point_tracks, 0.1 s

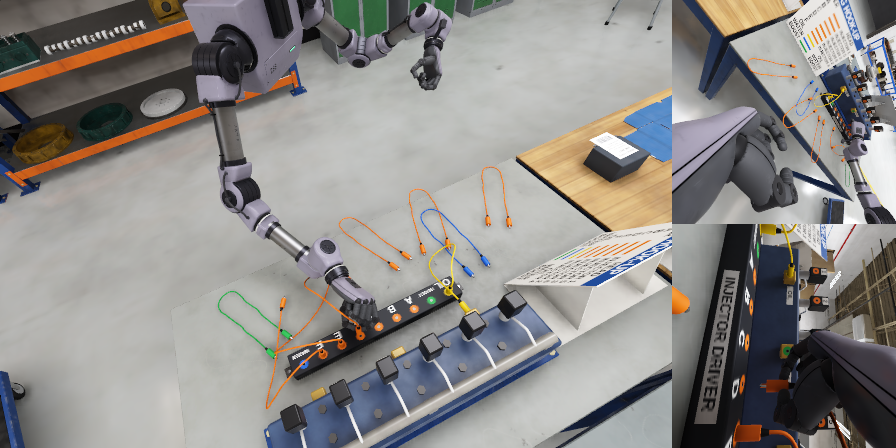R 58 270 804, -4 99 -17, 86 -5 -51, 3, tips 14 32 109, 22 55 110, 5 45 63, -12 43 56, -28 40 51. L 276 -482 1103, -75 65 -13, -62 -76 -21, 12, tips 15 -27 108, 23 -66 109, 5 -43 74, -11 -40 66, -27 -37 59. Base. Camera 893, -13 -60 -79
0: (359.4, 282.4, 0.824)
1: (354.1, 330.9, 0.810)
2: (362.4, 332.0, 0.798)
3: (0.014, 0.032, 0.109)
4: (0.022, 0.055, 0.110)
5: (0.005, 0.045, 0.063)
6: (-0.012, 0.043, 0.056)
7: (-0.028, 0.040, 0.051)
10: (440.8, 61.2, 1.119)
11: (413.2, 77.7, 1.100)
12: (418.6, 85.7, 1.107)
13: (0.015, -0.027, 0.108)
14: (0.023, -0.066, 0.109)
15: (0.005, -0.043, 0.074)
16: (-0.011, -0.040, 0.066)
17: (-0.027, -0.037, 0.059)
base: (0.000, 0.000, 0.000)

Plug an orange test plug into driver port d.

0: (359.4, 282.8, 0.825)
1: (354.7, 331.3, 0.811)
2: (361.9, 332.2, 0.801)
3: (0.015, 0.039, 0.106)
4: (0.021, 0.049, 0.107)
5: (0.005, 0.045, 0.062)
6: (-0.012, 0.042, 0.056)
10: (440.8, 61.2, 1.119)
11: (413.3, 77.7, 1.100)
12: (418.6, 85.7, 1.107)
13: (0.016, -0.028, 0.108)
14: (0.022, -0.066, 0.109)
15: (0.005, -0.043, 0.073)
16: (-0.011, -0.040, 0.065)
17: (-0.027, -0.037, 0.060)
